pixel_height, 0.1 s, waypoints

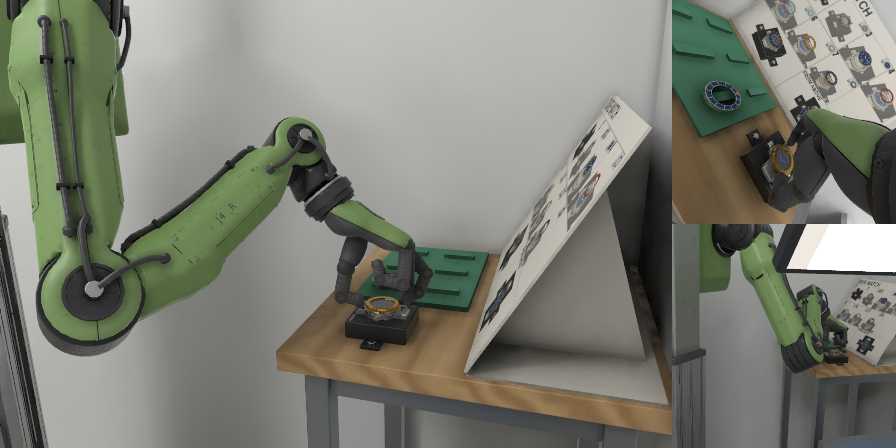R 49 302 684, 1 96 -27, 100 0 1, 29, tips 16 17 107, 16 77 107, 6 44 70, -10 41 63. Base. Camera 331, -1 27 96, 100 3 0

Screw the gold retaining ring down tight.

R382308030479458496499t500500500i500500500m500500503r500500503 B500500500
